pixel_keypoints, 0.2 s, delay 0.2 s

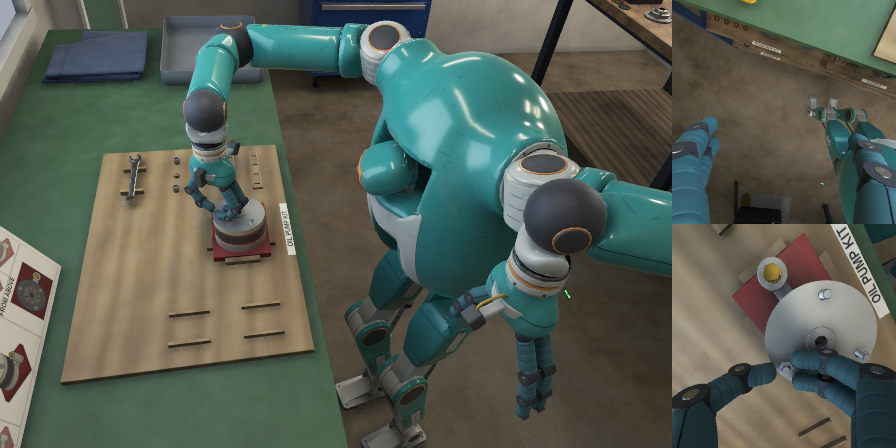R -237 -22 1051, -7 72 69, 92 32 -24, 13, tips 0 -15 129, 12 14 130, -12 15 131. L 196 162 656, -8 72 69, -43 -65 63, 126, tips 0 75 145, 12 -74 147, -12 -74 147. Base. Camera 822, 7 -72 -69

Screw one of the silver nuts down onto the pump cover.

R376412499374486490390480509t500500500i500500500m500500500 L686601500 B500500500
